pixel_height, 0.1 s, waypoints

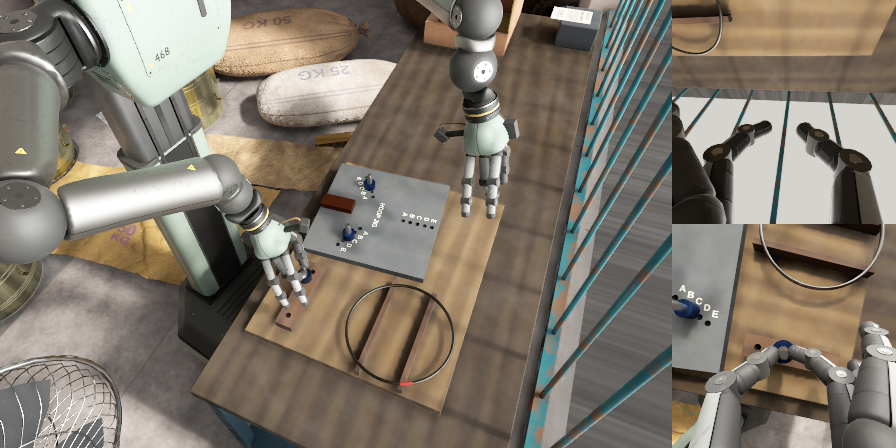R -118 812 538, 44 89 -12, -13 -7 -99, 8, tips 0 -14 144, 23 84 143, 0 11 146, -23 80 144. L 269 666 616, 31 91 -27, 52 8 85, 26, tips 0 23 145, 23 -103 129, 0 -21 146, -23 -103 129. Base. Camera 929, -4 78 62, 100 6 0

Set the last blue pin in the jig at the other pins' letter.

R340244118500501500492t500511496i500497502m500482492r500498501 L498183263499499501501t500500500i500500500m500500500r500500500 B500500500
